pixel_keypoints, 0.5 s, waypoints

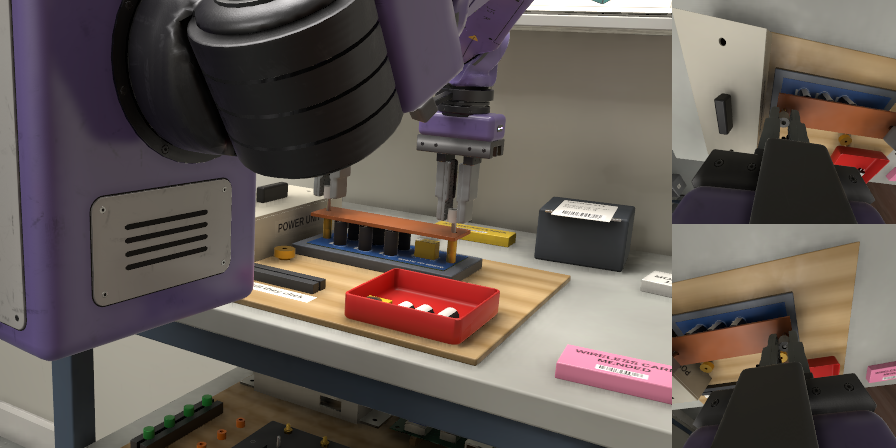R 148 -16 963, -4 97 23, 86 16 -49, 15. L -8 -50 1053, -6 97 23, 85 17 -49, 15. Base. Camera 288, 5 -97 -23

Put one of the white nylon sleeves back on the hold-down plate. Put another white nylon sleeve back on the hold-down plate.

R625350503606491501628496504 L496314500501448501482444499 B500500500
